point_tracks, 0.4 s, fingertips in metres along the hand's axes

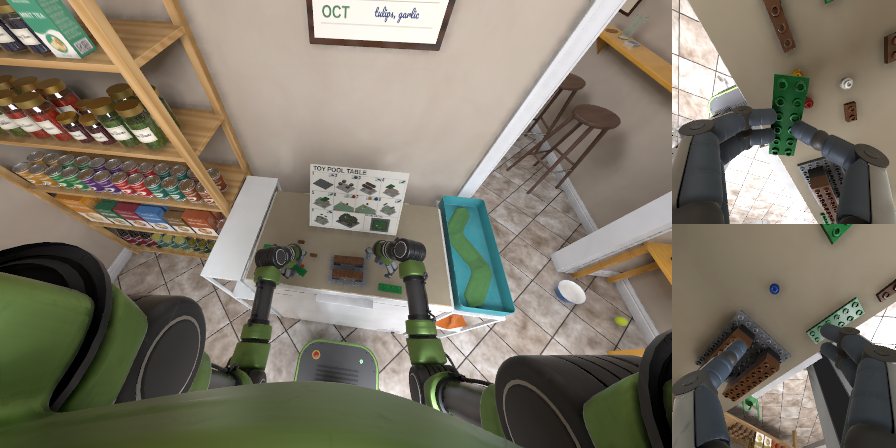R 171 165 899, -1 55 84, 72 58 -37, 82, tips 0 -52 146, 12 47 146, -12 49 147. L -165 181 923, -1 54 84, 57 -69 45, 14, tips 0 16 129, 12 -16 131, -12 -16 131. Base. Camera 947, 0 -54 -84
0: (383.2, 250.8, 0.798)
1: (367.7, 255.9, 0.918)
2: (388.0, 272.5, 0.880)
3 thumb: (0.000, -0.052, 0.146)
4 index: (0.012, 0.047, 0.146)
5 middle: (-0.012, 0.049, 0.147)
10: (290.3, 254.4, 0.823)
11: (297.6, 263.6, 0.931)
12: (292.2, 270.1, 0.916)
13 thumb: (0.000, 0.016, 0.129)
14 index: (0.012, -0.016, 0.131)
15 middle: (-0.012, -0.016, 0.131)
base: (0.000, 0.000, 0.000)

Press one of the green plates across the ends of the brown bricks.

0: (416.0, 248.3, 0.829)
1: (405.0, 254.3, 0.947)
2: (409.5, 268.5, 0.913)
3 thumb: (0.000, -0.031, 0.129)
4 index: (0.012, 0.027, 0.131)
5 middle: (-0.012, 0.028, 0.131)
10: (321.1, 250.6, 0.820)
11: (325.0, 262.7, 0.922)
12: (320.2, 263.8, 0.920)
13 thumb: (0.000, 0.005, 0.123)
14 index: (0.012, -0.008, 0.127)
15 middle: (-0.012, -0.007, 0.127)
